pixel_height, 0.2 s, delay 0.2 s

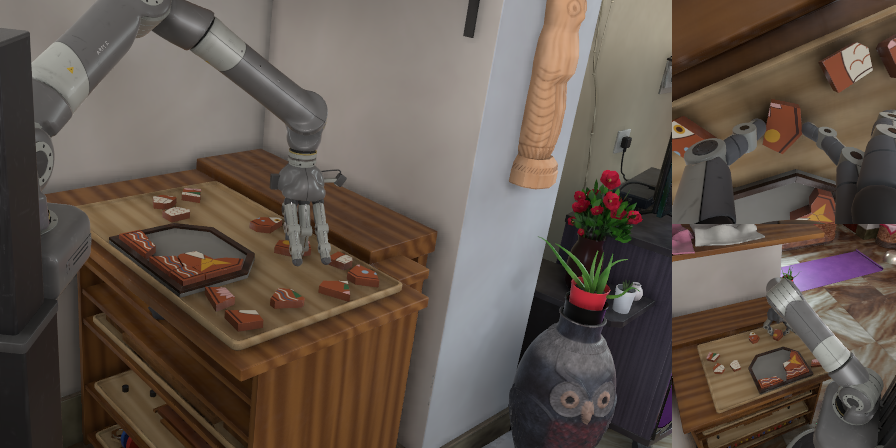R -19 671 1493, 1 100 -4, 31 -4 -95, 48, tips 0 -37 176, 30 121 160, 0 34 178, -30 121 160. Base. Camera 706, 4 38 92, 99 -10 0

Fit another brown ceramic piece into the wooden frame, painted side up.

R295238040500500500484t500504499i500495505m500494499r500495504 B500500500
